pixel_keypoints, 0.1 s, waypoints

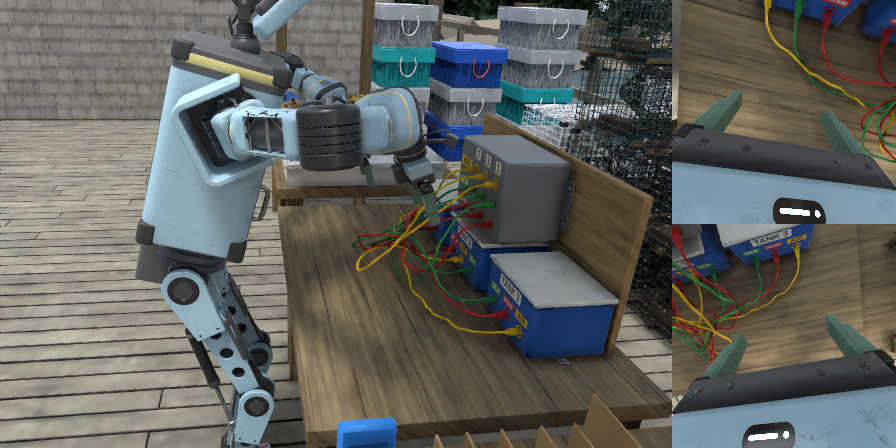R 190 -33 1183, 30 86 41, 15 38 -91, 110. L 100 -152 1780, 32 86 41, 14 38 -91, 110. Base. Camera 738, 3 -92 -38

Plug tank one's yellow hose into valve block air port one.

done
